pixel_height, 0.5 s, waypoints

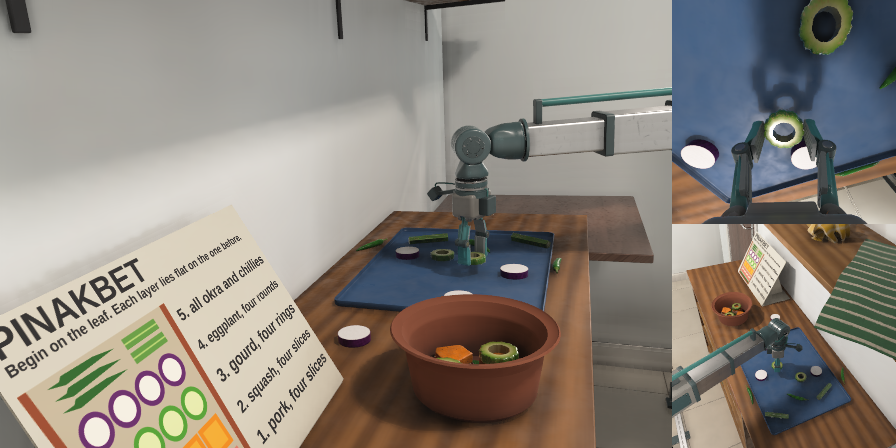R 253 402 1156, 0 100 0, 71 0 71, 49. Base. Camera 447, -2 26 96, 100 8 0

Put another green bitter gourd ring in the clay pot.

R468243103500512500498 B500500500
